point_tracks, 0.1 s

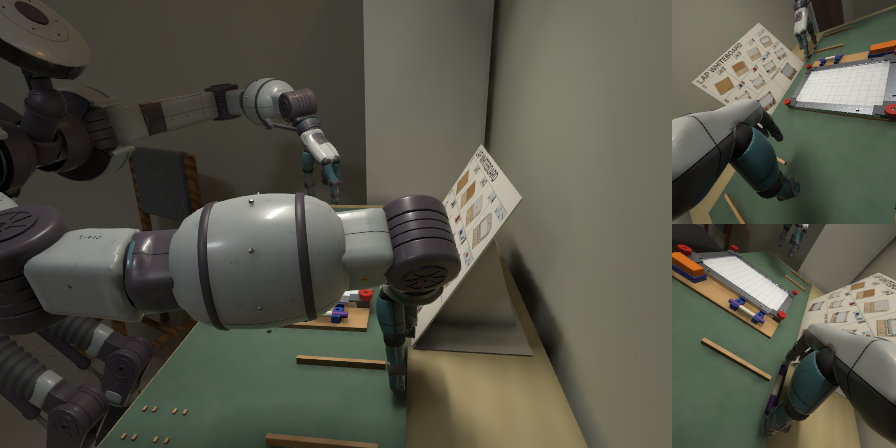R 94 190 679, 4 94 34, 16 -34 93, 73, tips 21 -7 153, 22 117 156, 9 54 93. L -35 -79 1200, 4 94 34, -66 -23 71, 49, tips 21 -11 153, 22 -106 155, 9 -54 92. Base. Camera 1242, -4 -94 -34
0: (398.0, 278.0, 0.638)
1: (396.5, 369.8, 0.636)
2: (398.2, 332.6, 0.722)
3: (0.021, -0.007, 0.153)
4: (0.022, 0.117, 0.156)
5: (0.009, 0.054, 0.093)
10: (319.8, 148.2, 1.159)
11: (313.8, 190.9, 1.224)
12: (330.4, 195.8, 1.175)
13: (0.021, -0.011, 0.153)
14: (0.022, -0.106, 0.155)
15: (0.009, -0.054, 0.092)
base: (0.000, 0.000, 0.000)

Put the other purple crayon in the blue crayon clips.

0: (397.9, 286.7, 0.643)
1: (396.3, 378.1, 0.640)
2: (398.3, 340.1, 0.727)
4: (0.022, 0.123, 0.154)
10: (319.8, 148.1, 1.159)
11: (313.8, 190.9, 1.224)
12: (330.4, 195.7, 1.175)
13: (0.022, -0.011, 0.153)
14: (0.021, -0.106, 0.155)
